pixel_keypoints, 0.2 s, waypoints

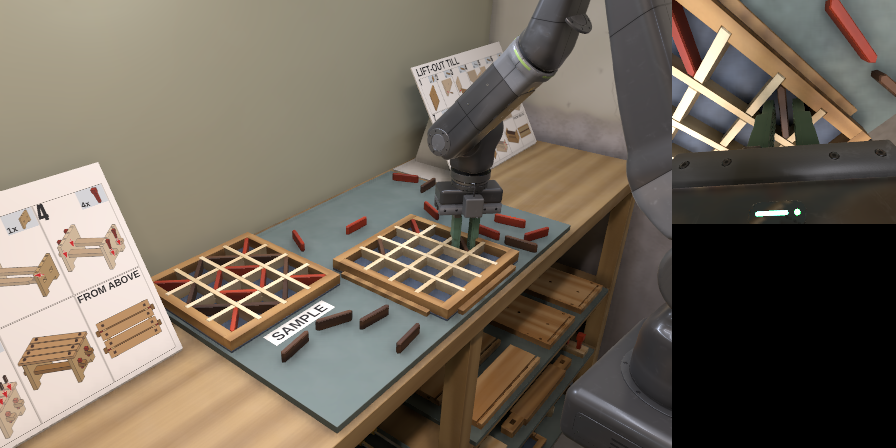R 238 38 1111, 1 89 45, 100 -3 5, 18. Base. Camera 575, -1 -89 -46

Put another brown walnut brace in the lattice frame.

R631440500615529500635528500 B500500500
